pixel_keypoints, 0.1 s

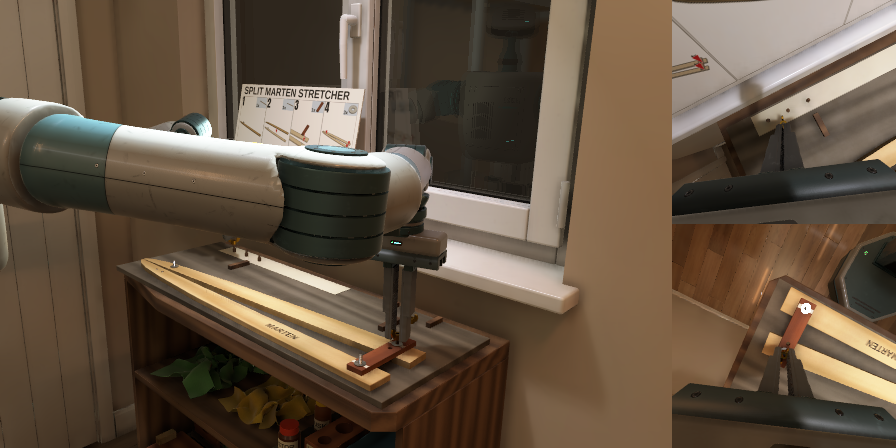R 98 169 919, -1 97 26, -90 -13 42, 12. L -260 23 1397, 24 89 40, 45 26 -85, 2. Base. Camera 453, 1 -97 -25

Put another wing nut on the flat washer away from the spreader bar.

R564550500567660503554656497 L361439493375513484376510480 B500500500
